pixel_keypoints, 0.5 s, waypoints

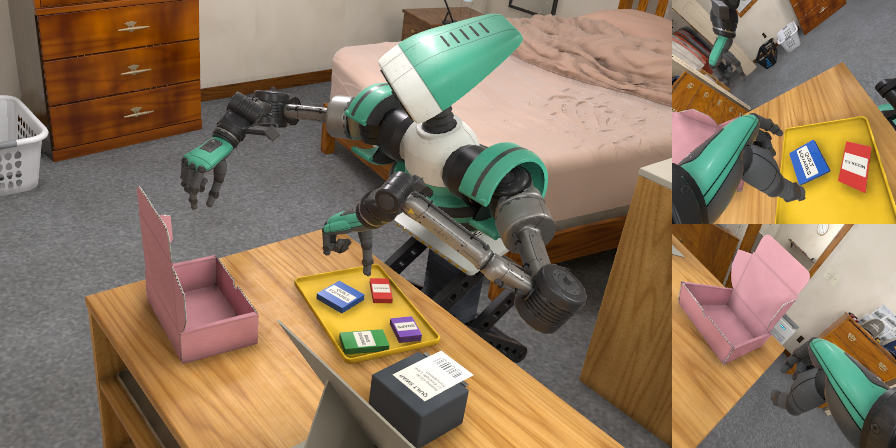R -282 -46 1602, -19 94 29, -57 13 -81, 17, tips 15 24 125, 15 69 125, 6 43 74, -10 41 66, -21 39 60. L 21 69 1497, -6 86 50, 77 36 -52, 59, tips 15 4 125, 15 -97 125, 6 -43 74, -10 -40 66, -22 -40 59. Base. Camera 1717, 7 -87 -49

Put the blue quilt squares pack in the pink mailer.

R375384500374465502359467499t500499500i500500500m500500500r500500500l500500500 L507533534516619533490596532t500499500i500500500m500500500r500500500l500500500 B500500500
